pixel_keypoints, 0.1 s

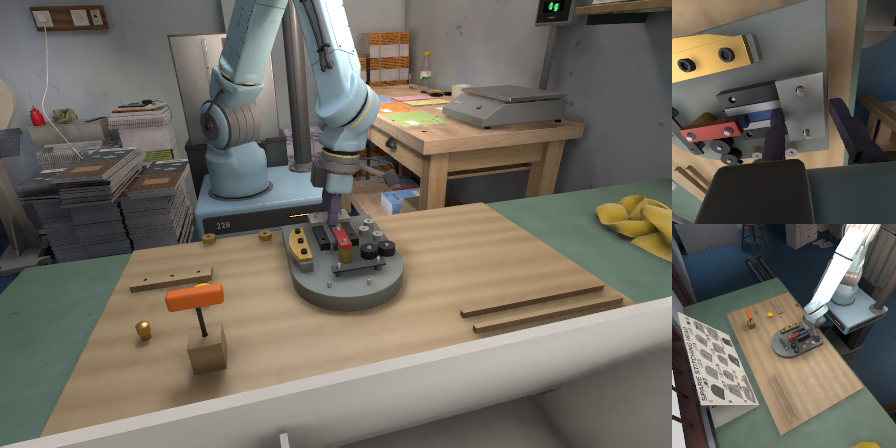R -8 -12 665, -13 91 40, -23 -42 88, 45. Camera 349, -4 -90 -44

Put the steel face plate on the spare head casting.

R504387498500500492490475504
